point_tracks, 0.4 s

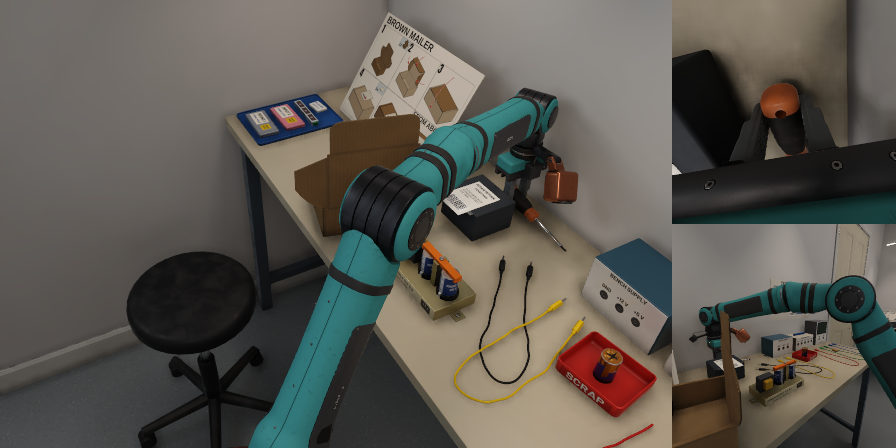R 418 -63 1412, 2 78 63, 89 -30 35, 32. Base. Camera 1703, 0 -76 -65
0: (523.3, 152.1, 1.337)
1: (505.4, 199.1, 1.403)
2: (522.6, 192.8, 1.421)
base: (0.000, 0.000, 0.000)

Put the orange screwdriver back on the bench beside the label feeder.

0: (523.1, 157.2, 1.342)
1: (501.8, 203.5, 1.409)
2: (523.4, 195.6, 1.432)
